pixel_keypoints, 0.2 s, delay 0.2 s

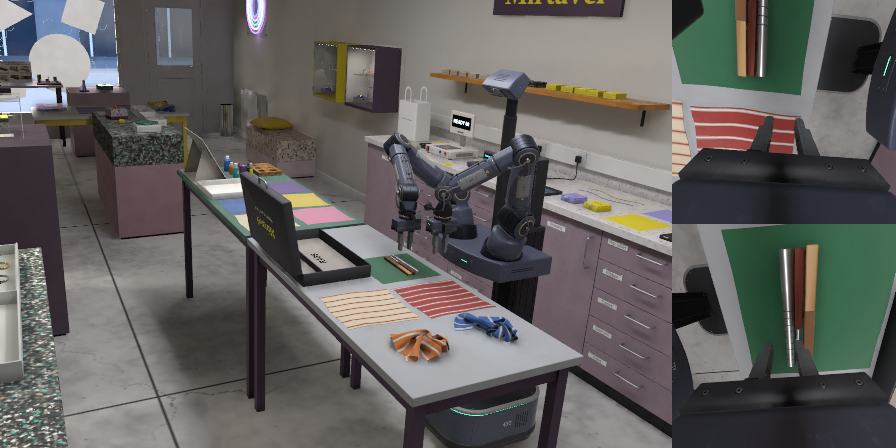R 274 91 2581, -4 95 30, -90 10 -43, 31. L 389 96 2430, -4 95 30, 90 -10 43, 30. Base. Camera 1774, 4 -95 -30

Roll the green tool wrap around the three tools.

R572484522575524521565527521 L599497522602540522591543522 B500500500
